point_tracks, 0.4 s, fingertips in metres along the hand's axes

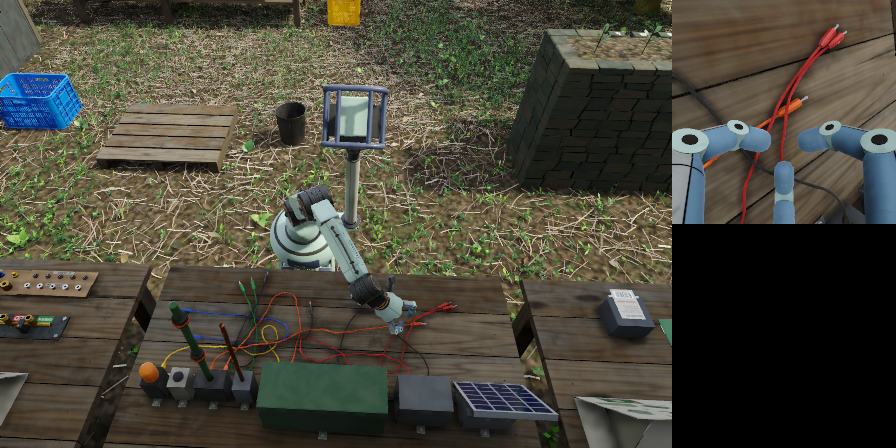R 224 312 1467, 55 48 68, 58 36 -73, 27, tips 0 -22 133, 19 11 133, -19 11 132. Base. Camera 1359, 0 -67 -74
0: (385.4, 304.1, 1.385)
1: (397.6, 313.5, 1.484)
2: (407.5, 320.9, 1.450)
3 thumb: (0.000, -0.022, 0.133)
4 index: (0.019, 0.011, 0.133)
5 middle: (-0.019, 0.011, 0.132)
base: (0.000, 0.000, 0.000)

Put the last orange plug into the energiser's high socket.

0: (409.2, 308.8, 1.406)
1: (415.1, 315.2, 1.514)
2: (427.5, 320.3, 1.486)
